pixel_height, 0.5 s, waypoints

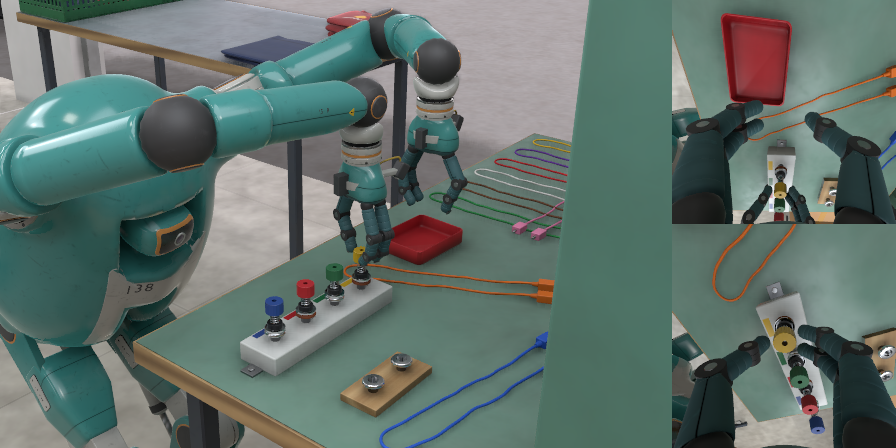R 39 606 1201, 1 100 0, 57 0 -82, 30, tips 0 -24 145, 12 23 147, -12 23 147. L 159 584 1343, 0 100 0, 76 0 -65, 46, tips 0 32 146, 12 -31 147, -12 -31 147. Base. Camera 704, 0 42 91, 100 0 0

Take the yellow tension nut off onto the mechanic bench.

R361248098501580500488t500505499i500495499m500495499 L429198120500500500499t500499500i500500500m500500500 B500500500
